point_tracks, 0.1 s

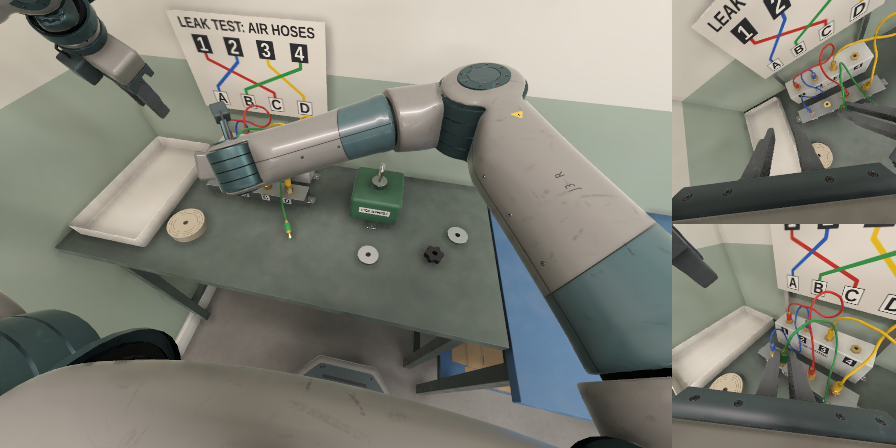R -243 -148 609, -38 -24 89, 92 -16 35, 14. L -365 -238 508, -14 10 98, 84 53 7, 34. Camera 1399, 0 -58 -82
0: (234.4, 162.2, 0.502)
1: (224.8, 161.0, 0.603)
2: (240.1, 160.0, 0.615)
10: (106.0, 58.7, 0.390)
11: (162.7, 110.6, 0.510)
12: (138.5, 95.4, 0.506)

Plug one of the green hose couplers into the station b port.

0: (240.5, 173.6, 0.574)
1: (234.9, 166.7, 0.676)
2: (242.6, 164.9, 0.681)
10: (106.1, 58.5, 0.390)
11: (162.8, 110.4, 0.510)
12: (138.6, 95.2, 0.506)
